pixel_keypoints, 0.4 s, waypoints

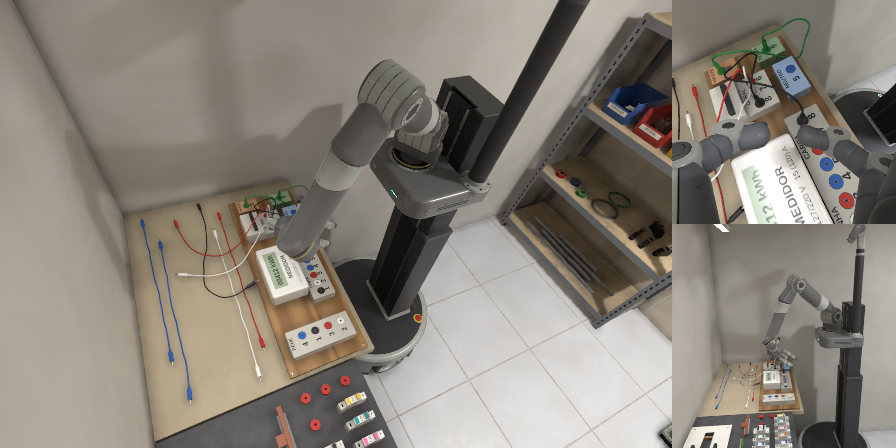R -138 4 1159, -17 -13 98, 96 22 20, 25, tips 0 -25 158, 30 125 157, 0 23 160, -30 122 160. Base. Camera 1952, 11 -64 -76

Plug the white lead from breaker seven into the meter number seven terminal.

R454480452429484436445495450t500500501i500500500m500500500r500504497 B500500500
